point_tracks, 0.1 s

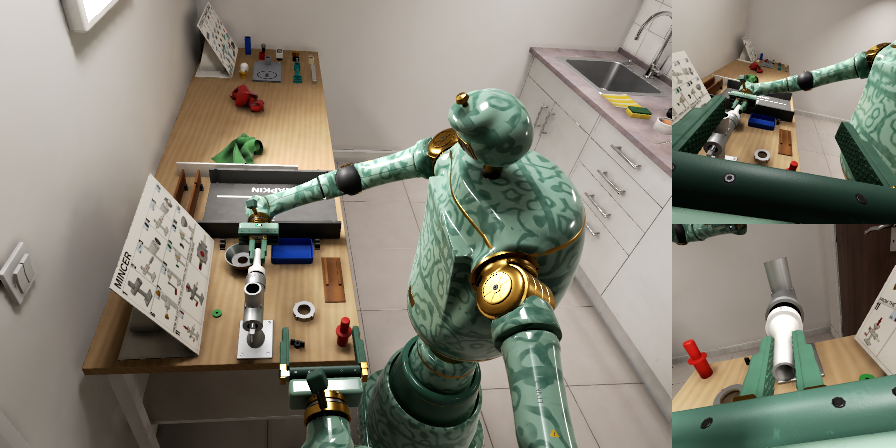R -211 92 1210, 9 66 -75, -99 -1 -12, 18. L -26 191 773, -9 -65 75, 99 1 12, 110. Base. Camera 1811, 8 -76 -65
0: (258.3, 227.4, 1.300)
1: (263.5, 257.0, 1.213)
2: (249.3, 257.1, 1.208)
10: (325.2, 400.8, 0.682)
11: (357.3, 333.6, 0.781)
12: (281.9, 335.4, 0.765)
base: (0.000, 0.000, 0.000)

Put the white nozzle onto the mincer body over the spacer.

0: (257.7, 228.4, 1.296)
1: (259.6, 258.2, 1.207)
2: (252.0, 258.3, 1.205)
10: (325.2, 400.7, 0.682)
11: (357.4, 333.5, 0.781)
12: (282.0, 335.3, 0.765)
